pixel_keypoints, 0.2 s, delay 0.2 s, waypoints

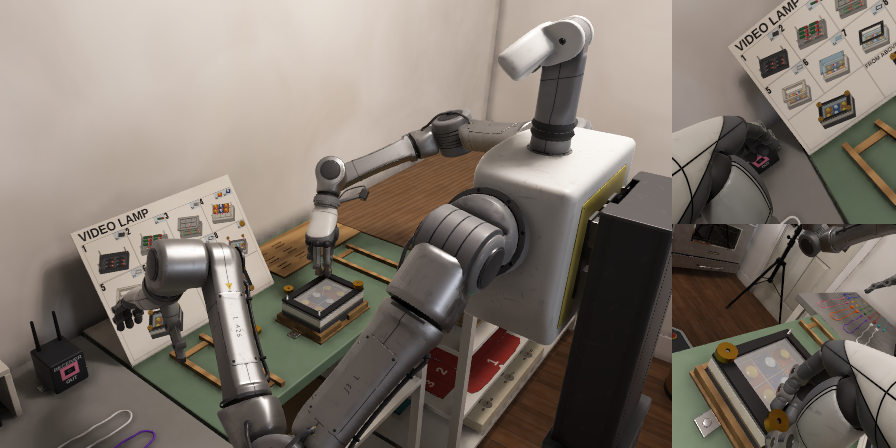R -24 108 1463, 0 90 44, -27 42 -86, 16, tips 16 34 134, 25 68 135, 7 65 134, -11 47 60. L -317 206 1071, 0 89 45, 78 29 -56, 104, tips 7 24 126, 25 -126 126, 7 -126 127, -11 -127 123. Base. Camera 830, 1 -89 -45

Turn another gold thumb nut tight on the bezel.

R490499501491562496487567505t500511497i499493498m500497499r500500500 L314586500345691500303651500t500499500m500501500r500500500 B500500500
